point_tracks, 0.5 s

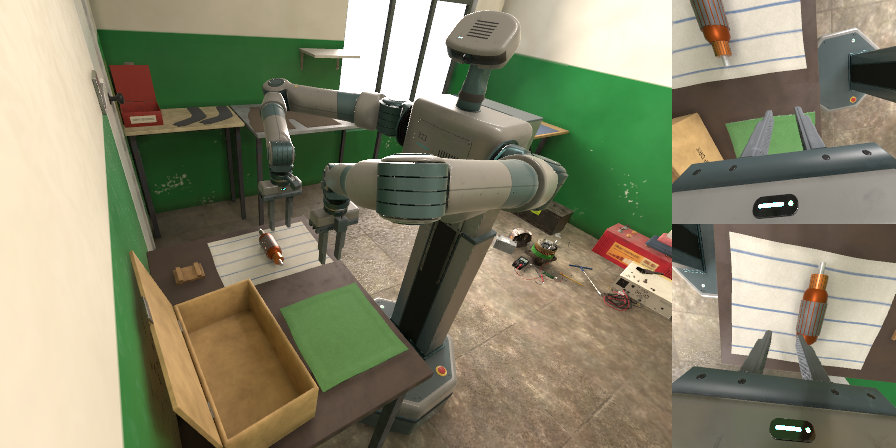R -190 3 1108, -11 81 57, -86 21 -46, 45. L -18 96 955, -10 81 57, 86 -22 46, 40. Base. Camera 739, 10 -81 -58
0: (279.5, 193.2, 1.040)
1: (288.0, 221.8, 1.123)
2: (269.9, 225.8, 1.093)
10: (332.8, 222.5, 0.887)
11: (337.7, 253.2, 0.969)
12: (319.8, 258.5, 0.942)
base: (0.000, 0.000, 0.000)

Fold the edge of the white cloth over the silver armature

0: (294.5, 188.7, 1.146)
1: (300.8, 215.1, 1.229)
2: (285.9, 218.4, 1.201)
10: (324.0, 222.9, 0.997)
11: (328.8, 250.3, 1.080)
12: (312.6, 255.1, 1.052)
